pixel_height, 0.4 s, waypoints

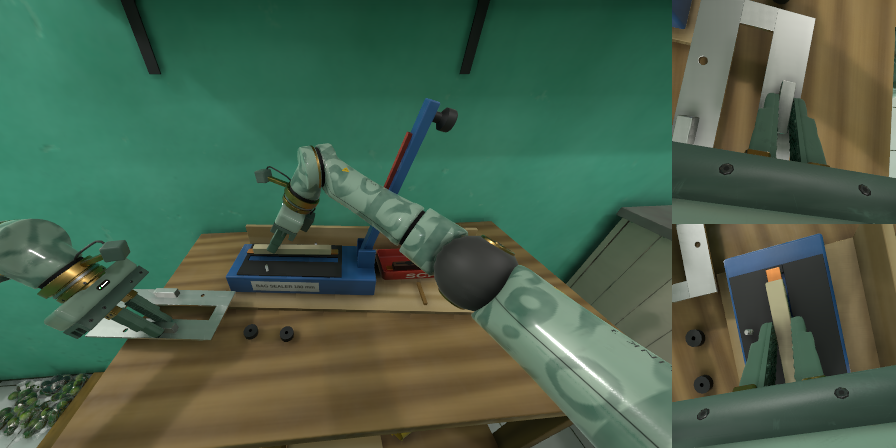R -139 322 394, -51 86 2, 4 0 100, 15. L -315 370 228, 57 82 -3, -4 -1 -100, 11. Base. Head 1 34. Camera 434, 0 56 83, 100 0 0

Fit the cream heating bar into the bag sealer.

R274250091500500496485 L157323065500500500489 B500500500
